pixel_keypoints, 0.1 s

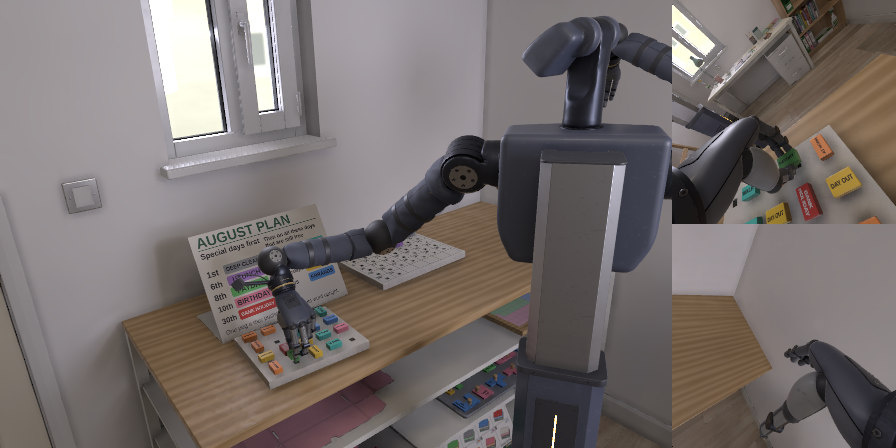R 764 -344 1484, 6 94 34, 39 -34 86, 96, tips 15 -12 123, 21 106 124, 4 106 125, -13 107 122, -28 104 102. L -97 301 1206, 10 95 29, -52 -20 83, 16, tips 15 -31 124, 23 -63 125, 6 -62 124, -10 -40 61, -21 -40 55. Base. Camera 745, -6 -94 -34

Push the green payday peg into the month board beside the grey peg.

R761261500 L455601504459666499463672509t501481494i499510497m500510496r500500498l500500498 B500500500
